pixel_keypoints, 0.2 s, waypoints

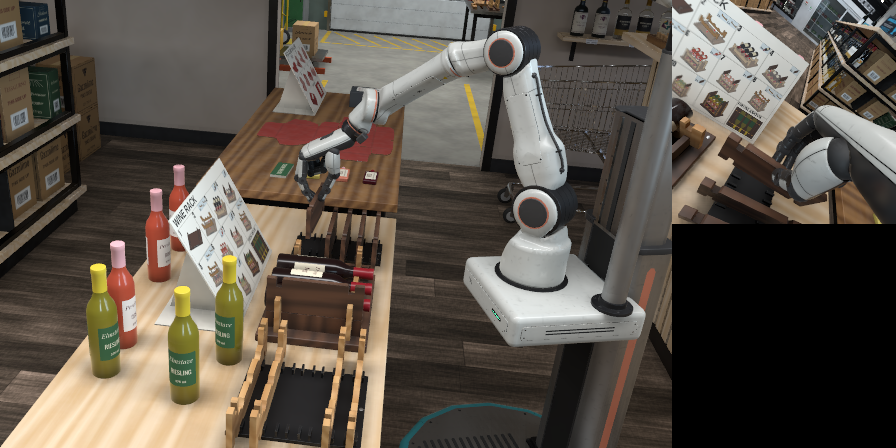R -53 -81 1947, -8 91 40, -98 -14 11, 5, tips 22 53 176, 33 80 177, 9 80 177, -14 58 81, -31 58 74. Base. Camera 897, 6 -91 -41

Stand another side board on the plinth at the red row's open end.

R478382490478445491472444491t505538483i496482493m498482490r500502499l500501499 B500500500
